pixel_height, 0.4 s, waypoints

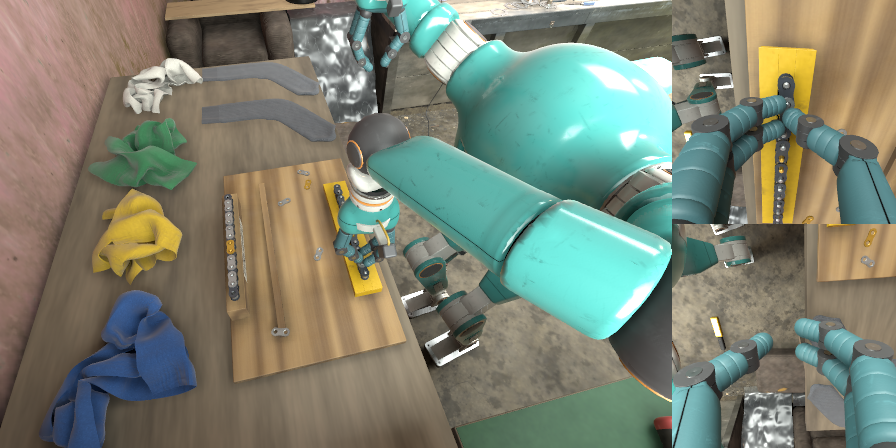R 78 321 642, 0 100 0, -98 0 -21, 18, tips 0 -18 145, 12 17 146, -12 17 147. L 48 491 313, -1 100 0, -97 -1 -23, 0, tips 0 8 145, 12 -6 146, -12 -6 146. Base. Camera 550, 0 79 61, 100 -1 0

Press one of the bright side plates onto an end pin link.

R374059229500500500500t500499500i500500500m500500500 L361258048500500499501t500495498i500504499m500504499
